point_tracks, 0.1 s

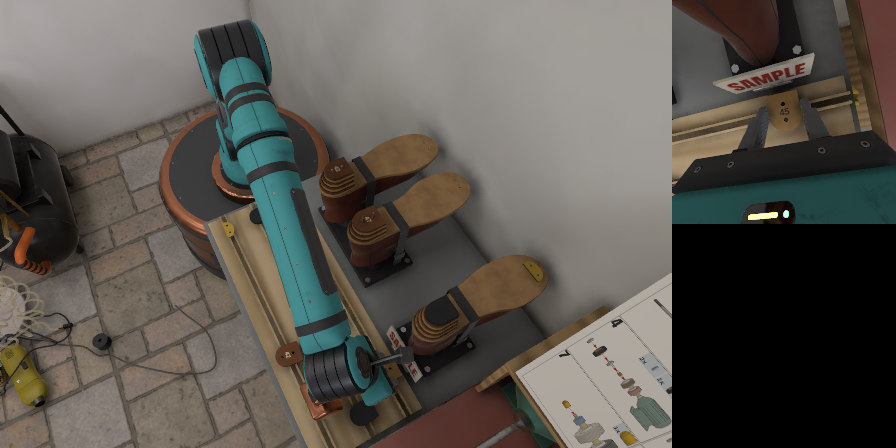R 95 283 896, 42 28 86, 43 77 -46, 44. Camera 1707, 0 -50 -86
0: (361.2, 368.4, 0.793)
1: (376.3, 354.0, 0.911)
2: (392.3, 384.4, 0.881)

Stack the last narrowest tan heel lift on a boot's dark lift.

0: (360.7, 367.2, 0.788)
1: (376.2, 353.3, 0.906)
2: (391.7, 382.9, 0.878)
